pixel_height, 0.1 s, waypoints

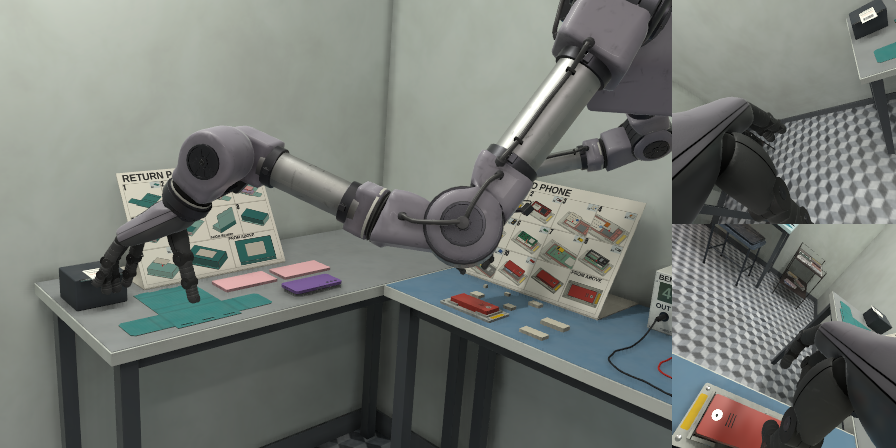R 339 501 1551, 1 100 -2, -85 0 -52, 39, tips 15 9 116, 24 83 118, 5 43 74, -11 41 65, -27 38 59. L -236 341 915, 0 100 0, 93 0 -36, 96, tips 15 12 123, 26 -105 124, 5 -106 125, -16 -106 122, -40 -102 103. Base. Camera 607, 1 25 97, 100 -4 0

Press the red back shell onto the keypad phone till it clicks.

R469257134502500501499t500500500i500500499m500500500r500500500l500500500 L156287266500500500500t500500500 B500500500
